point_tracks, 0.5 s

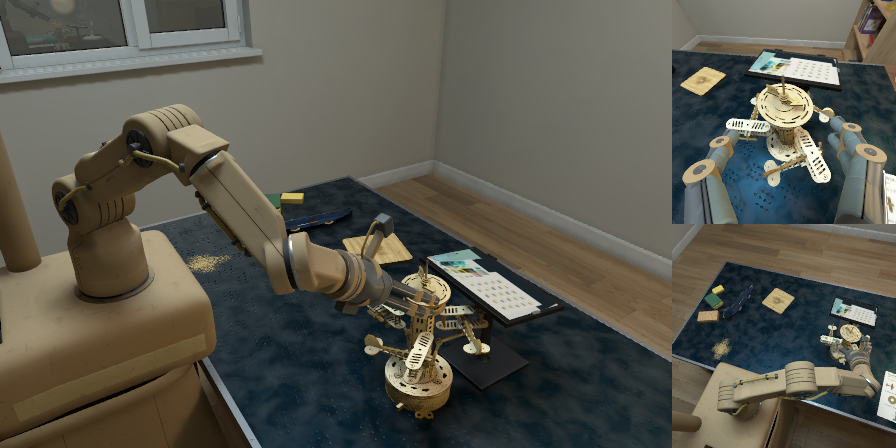R 89 93 733, 60 23 77, 70 32 -64, 92, tips 0 -54 122, 10 52 124, -10 52 124. Camera 1399, -1 -89 -46
0: (348.5, 276.8, 0.641)
1: (368.6, 273.9, 0.769)
2: (430.1, 306.0, 0.698)
3: (0.000, -0.054, 0.122)
4: (0.010, 0.052, 0.124)
5: (-0.010, 0.052, 0.124)

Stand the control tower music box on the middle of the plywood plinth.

0: (374.0, 284.0, 0.687)
1: (389.0, 280.2, 0.815)
2: (448.8, 311.0, 0.743)
4: (0.010, 0.053, 0.124)
5: (-0.010, 0.053, 0.124)
